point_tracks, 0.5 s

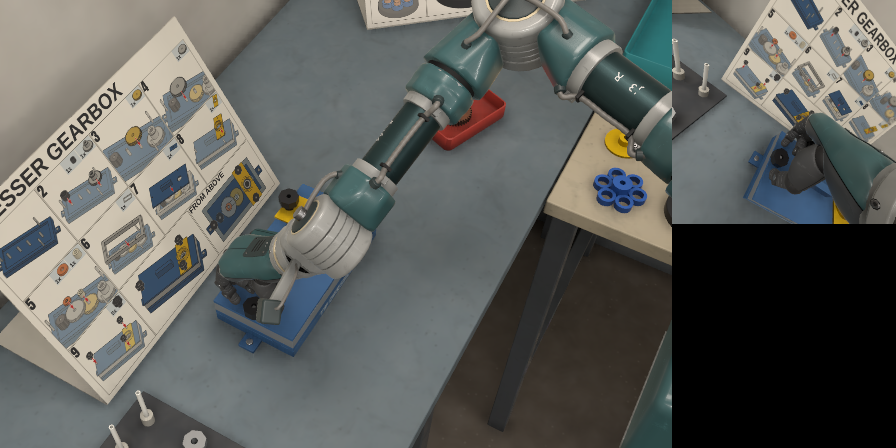R -107 104 1144, 0 61 79, -88 -37 28, 24, tips 15 19 124, 15 74 126, 6 44 74, -10 40 66, -21 39 60. Base. Camera 1043, 0 -61 -79
0: (244.4, 249.2, 1.049)
1: (266.5, 310.8, 1.138)
2: (236.9, 297.0, 1.150)
3: (0.015, 0.019, 0.124)
4: (0.015, 0.074, 0.126)
5: (0.006, 0.044, 0.074)
6: (-0.010, 0.040, 0.066)
7: (-0.021, 0.039, 0.060)
base: (0.000, 0.000, 0.000)

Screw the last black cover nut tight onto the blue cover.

0: (244.5, 248.9, 1.048)
1: (263.5, 309.2, 1.139)
2: (239.8, 298.2, 1.149)
3: (0.015, 0.025, 0.124)
4: (0.015, 0.067, 0.126)
7: (-0.021, 0.040, 0.060)
